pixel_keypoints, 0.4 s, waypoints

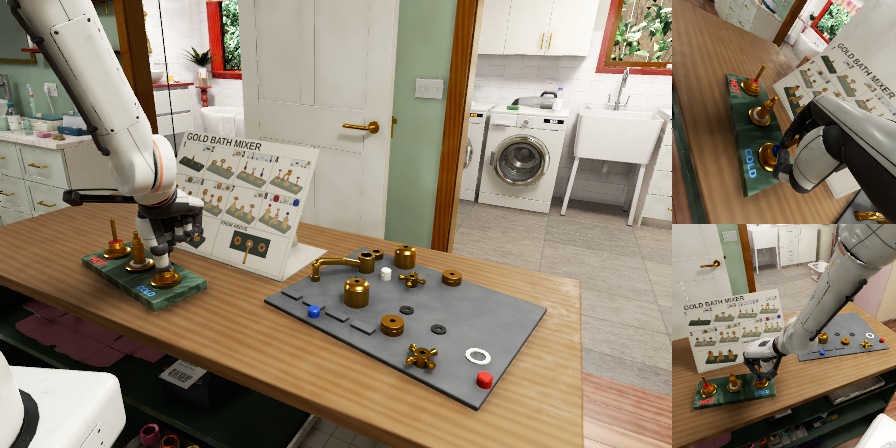R -338 80 882, -2 89 46, -18 -46 87, 0, tips 24 51 154, 26 75 156, 9 64 89, -14 61 80, -31 59 72. Base. Camera 464, 2 -93 -36

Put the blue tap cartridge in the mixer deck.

R323488505332571505334563505t501508498i501494497m500500500r500500500l501500501 B500500500
